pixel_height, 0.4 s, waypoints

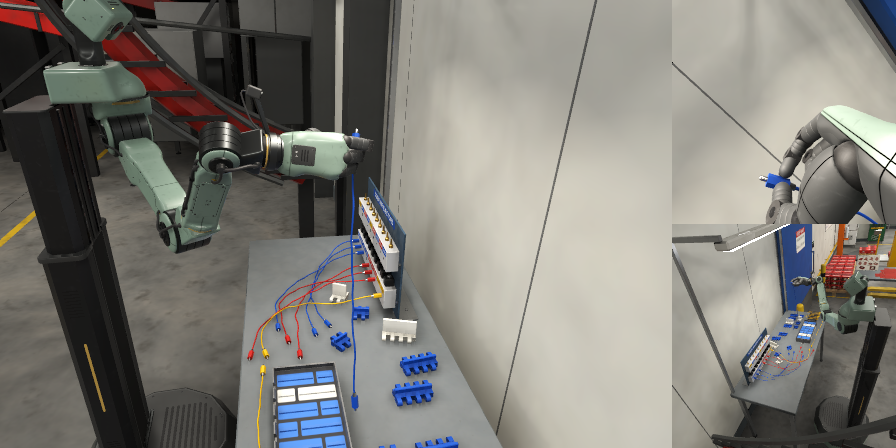R 43 231 851, 59 18 79, 80 0 -60, 1, tips 23 40 129, 26 67 131, 8 54 76, -14 52 68. Base. Camera 885, 0 43 90, 100 -1 0

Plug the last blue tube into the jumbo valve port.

R356144654500500500501t501511494i501490494m500500501r500500500 B500500500
